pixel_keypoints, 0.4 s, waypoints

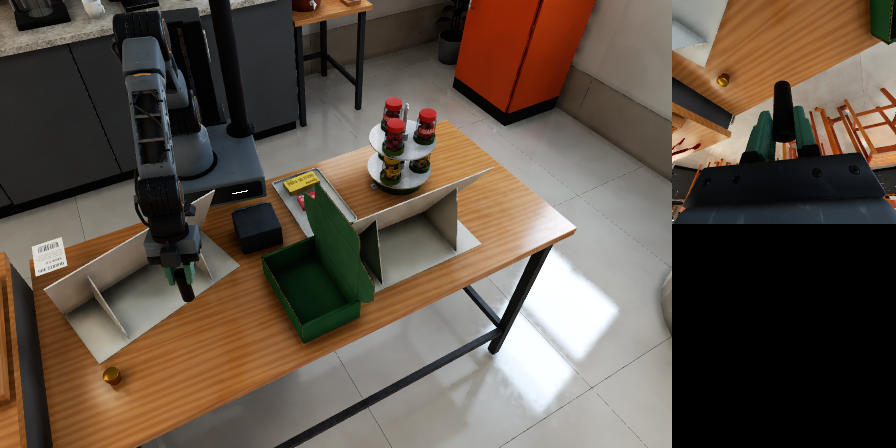R -317 104 981, 1 82 57, 99 -8 9, 25. Base. Camera 1864, 0 -69 -73

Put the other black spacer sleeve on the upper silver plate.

R388438494395515496405511497 B500500500
